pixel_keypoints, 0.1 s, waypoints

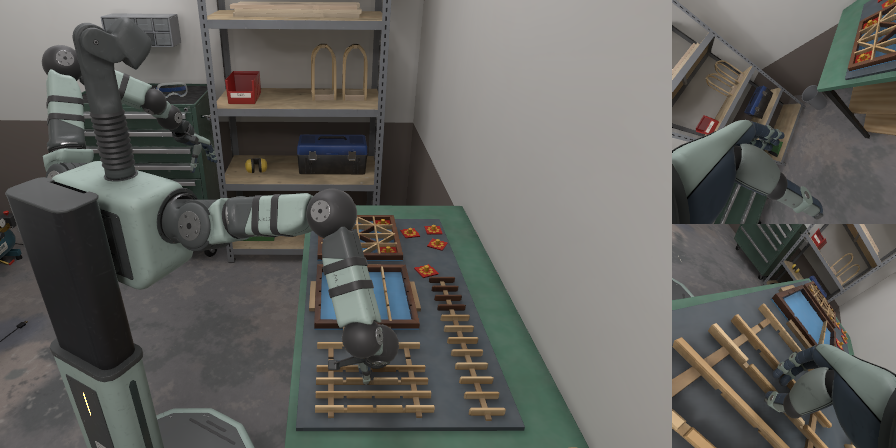R 64 326 1050, -1 88 48, -1 -48 88, 17, tips 12 25 104, 20 54 106, 5 54 105, -8 34 55. L -420 -189 1535, -1 88 48, -49 42 -77, 81, tips 13 10 103, 18 -89 104, 3 -89 105, -11 -90 102. Base. Camera 834, 1 -88 -48

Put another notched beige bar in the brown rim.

R531665505529735508528720503t501504499i499496499m500499500r500500500 L363355500357418500379403500 B500500500
